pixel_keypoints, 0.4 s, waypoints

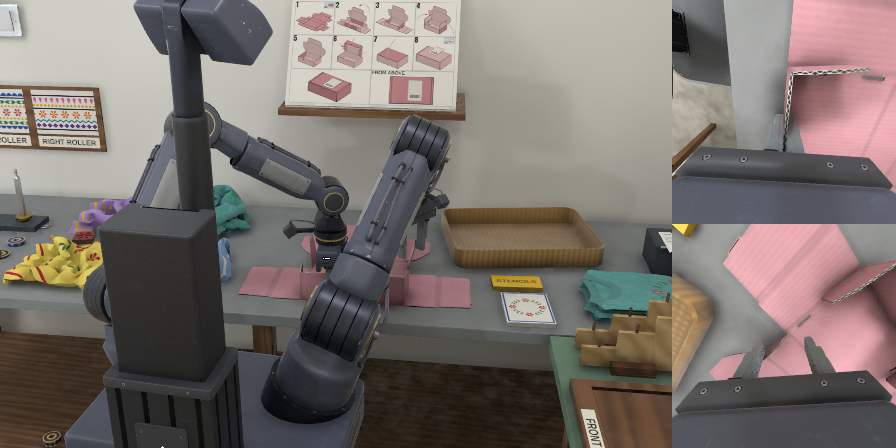R 174 57 1737, -1 92 39, -73 26 -63, 56. L -10 145 1637, 2 91 41, 14 -40 90, 3. Base. Camera 801, -1 -92 -39

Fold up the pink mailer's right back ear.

R557471503561533506552551500 L493535505494606502493610506 B500500500
